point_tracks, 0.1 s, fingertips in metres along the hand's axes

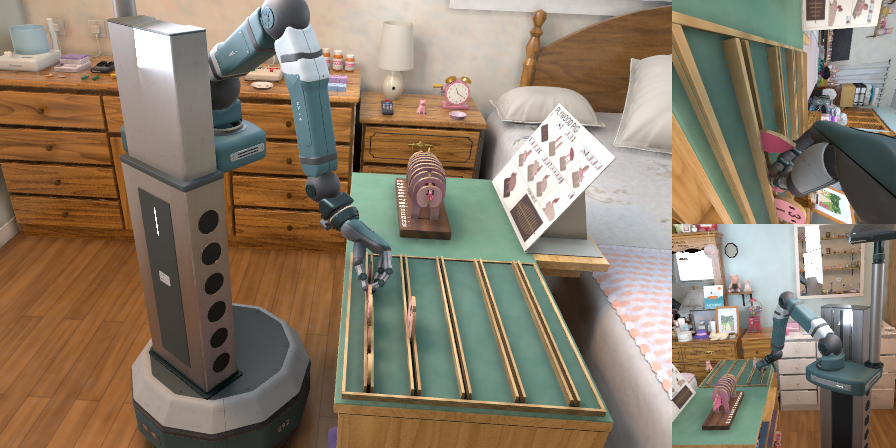R 71 128 1144, -7 96 -25, 100 6 -3, 1, tips 15 39 125, 21 55 126, 4 56 125. Base. Camera 706, 3 -87 -49
0: (371.6, 228.7, 1.174)
1: (363.8, 283.5, 1.144)
2: (373.6, 284.1, 1.143)
3 thumb: (0.015, 0.039, 0.125)
4 index: (0.021, 0.055, 0.126)
5 middle: (0.004, 0.056, 0.125)
base: (0.000, 0.000, 0.000)

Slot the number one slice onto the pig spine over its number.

0: (371.9, 226.8, 1.172)
1: (364.1, 281.6, 1.141)
2: (373.6, 282.3, 1.141)
3 thumb: (0.017, 0.057, 0.118)
4 index: (0.020, 0.041, 0.121)
5 middle: (0.004, 0.051, 0.122)
base: (0.000, 0.000, -0.001)
